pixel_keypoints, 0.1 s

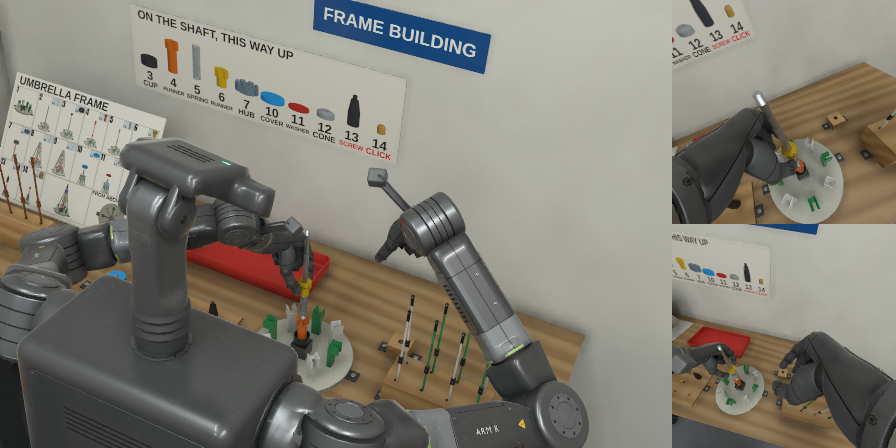R 83 40 1414, -48 52 71, 52 -48 71, 11, tips 15 29 125, 16 66 126, 7 44 74, -10 40 66, -21 39 60. L -62 107 1629, 26 86 43, -44 51 -74, 17, tips 15 -24 124, 15 -70 126, 7 -43 73, -10 -40 65, -21 -39 59. Base. Camera 1247, 6 -80 -59

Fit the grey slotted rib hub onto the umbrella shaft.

R590477500544544499555528501t500500500i500500500m500500500r500500500l500500500 L442492498454583497466565500t500501500i500499499m499499501r500500500l500500500 B500500500
